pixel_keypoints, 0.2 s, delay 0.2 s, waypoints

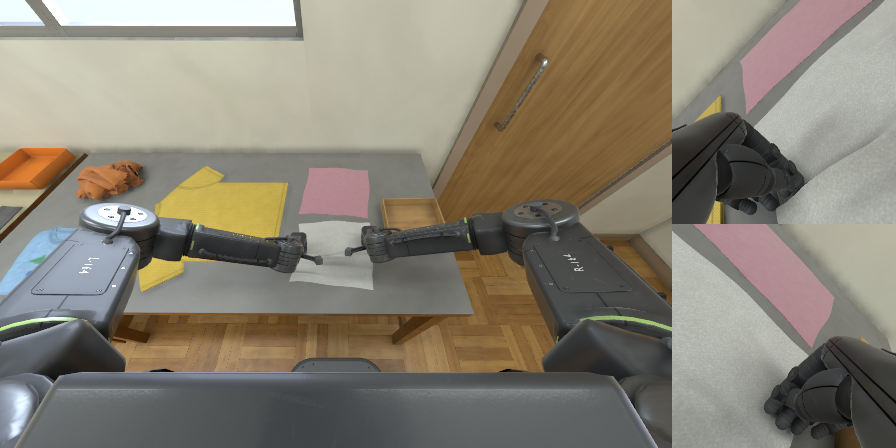R 98 70 751, 0 55 83, 0 -83 55, 0, tips 12 55 98, 18 39 104, 4 34 102, -11 39 102, -23 40 92. L -108 90 737, 0 55 84, 0 84 -55, 0, tips 13 -44 103, 19 -41 105, 5 -41 105, -11 -38 103, -23 -40 92. Base. Head 0 54. Camera 1445, 0 -58 -82

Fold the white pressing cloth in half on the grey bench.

R533497482528532481528520489t500474507i500510502m499514503r500511500l499510500 L460506483465542481467529489t500514501i499493501m498493500r500489500l500491500 B500500500
